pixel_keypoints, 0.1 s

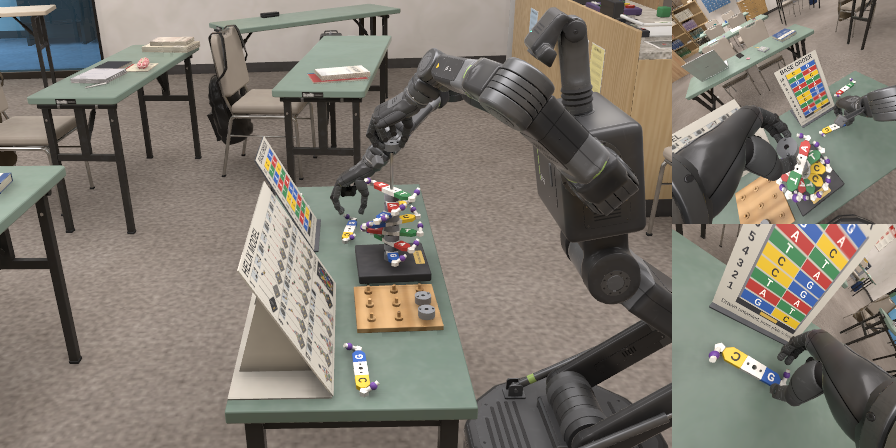R 41 -41 1966, 3 91 41, -98 -5 18, 38, tips 15 20 125, 24 73 125, 7 74 126, -10 41 66, -22 39 59. L 127 -185 1631, 8 74 67, 99 4 -17, 28, tips 15 -26 124, 24 -69 125, 6 -69 125, -10 -42 56, -22 -42 51. Base. Camera 821, -3 -91 -41

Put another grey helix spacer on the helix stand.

R513415500527477500503476500t500500500i500501500m500500500r500500500l500500500 L553313501562379502547380500t502479493i499510497m500511496r500500500l501500500 B500500500
